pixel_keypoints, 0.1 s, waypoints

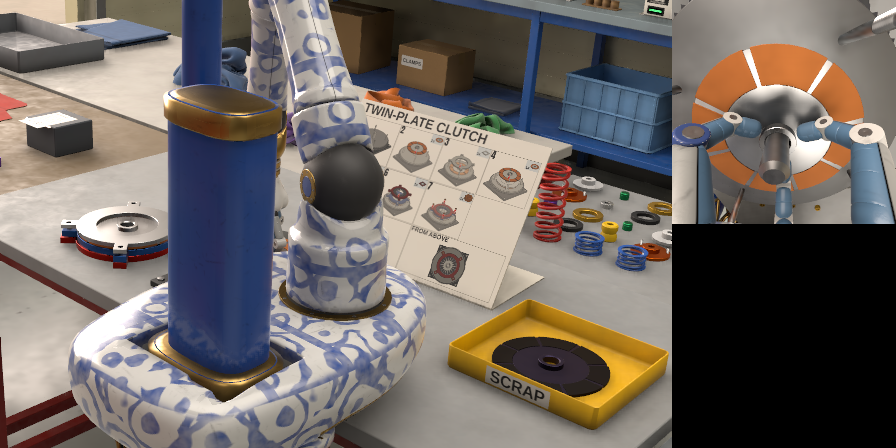R -135 53 1874, -7 93 37, 100 4 8, 44, tips 0 -36 134, 22 11 132, -26 14 132. Base. Camera 822, 6 -93 -37

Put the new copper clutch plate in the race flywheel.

R426450500404544500443546500t500499501i500500500m500500500 B500500500
